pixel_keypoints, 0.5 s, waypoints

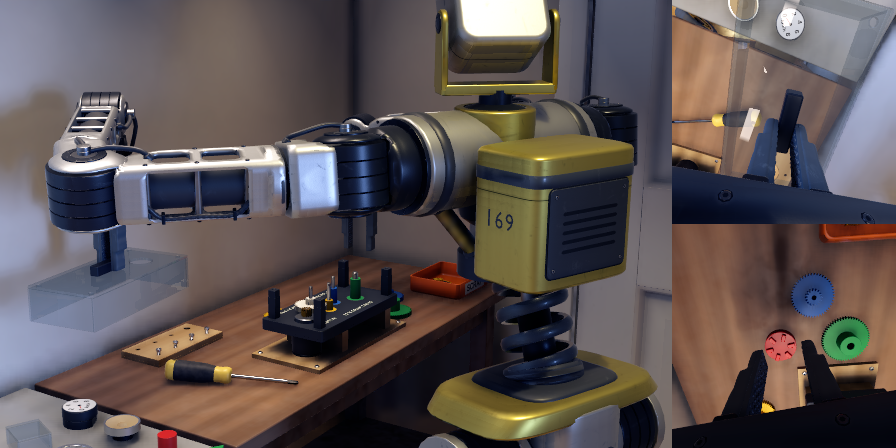R 44 34 1924, 0 97 23, 91 9 -41, 34. L -320 52 1465, 0 97 24, -91 -10 41, 13. Base. Camera 600, 0 -97 -24

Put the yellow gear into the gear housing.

R523432500 L272428500270551499282553502 B500500569
